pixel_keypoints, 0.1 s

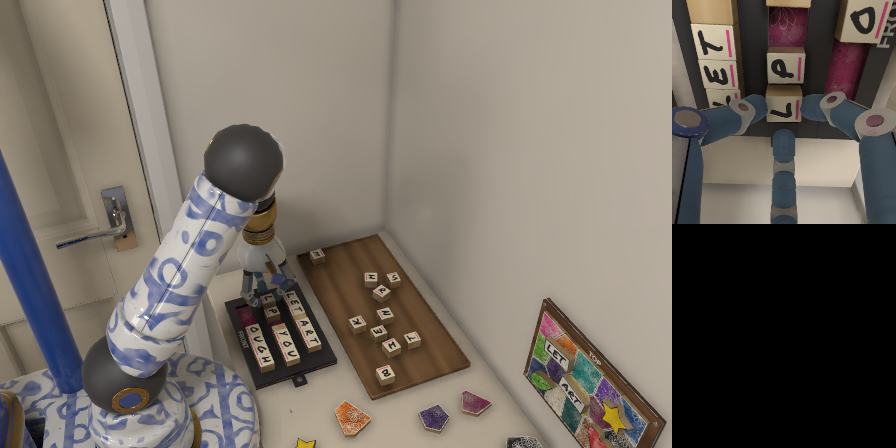R -140 138 1267, 2 78 62, -100 -5 9, 25, tips 0 -22 146, 19 11 147, -15 9 144. Camera 934, -1 -79 -62

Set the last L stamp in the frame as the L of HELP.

R425535500436604500422603499t500504498i496495498m500500500
